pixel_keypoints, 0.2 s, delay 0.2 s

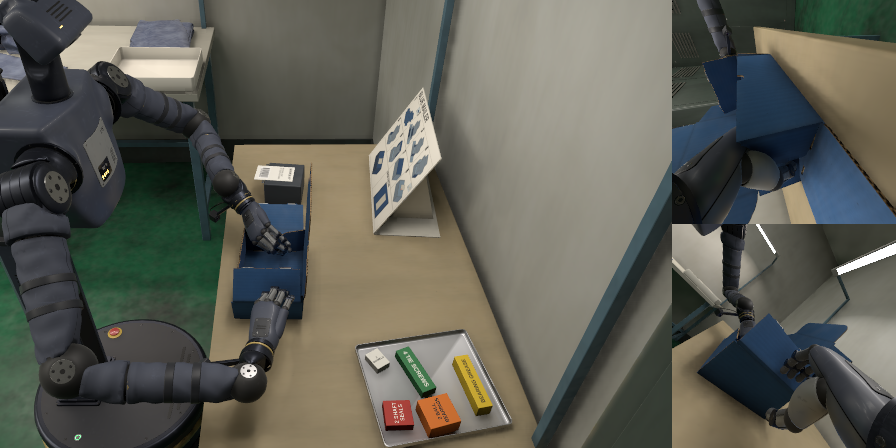R -137 199 1212, 21 4 98, 1 -100 4, 54, tips 15 12 125, 21 80 125, 4 81 125, -13 82 121, -28 83 109. L -144 58 1461, 77 46 43, -6 -63 77, 7, tips 22 -42 123, 21 -55 121, 4 -74 125, -12 -87 122, -28 -89 109. Base. Camera 1780, 4 -78 -63

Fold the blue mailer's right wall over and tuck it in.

R422600537440624532440572535t500500500i501501501r500500500 L408504505446530502446537506t503483492i499513494m500500500r500499500l500500500 B500500500
